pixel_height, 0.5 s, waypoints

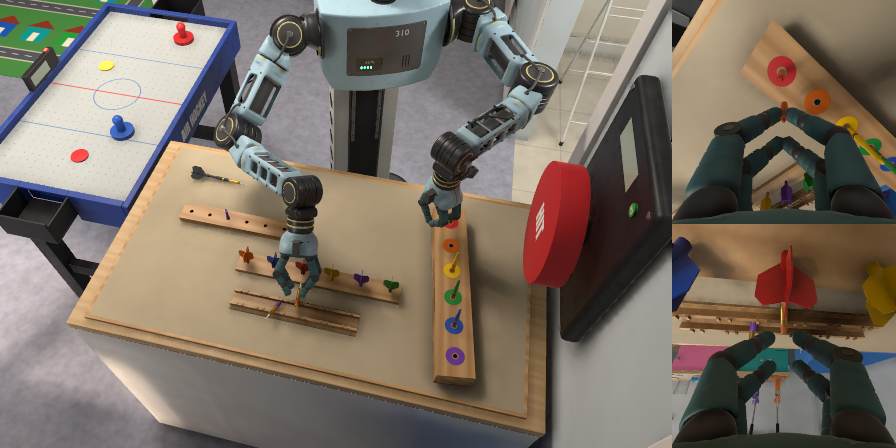R -89 1063 592, -7 79 -61, 99 0 -11, 17, tips 19 -17 131, 19 17 131, -19 17 131, -19 -17 131. L 237 1021 754, 1 100 0, 54 0 -84, 0, tips 19 8 130, 19 -8 131, -19 -6 130, -19 4 130. Base. Camera 1142, 0 81 58, 100 0 0

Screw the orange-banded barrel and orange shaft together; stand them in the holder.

R296295046500500500501t500500500i500500500m500500500r500500500 L436217121500500500499t500488494i500524486m500519488r500480488 B500500500
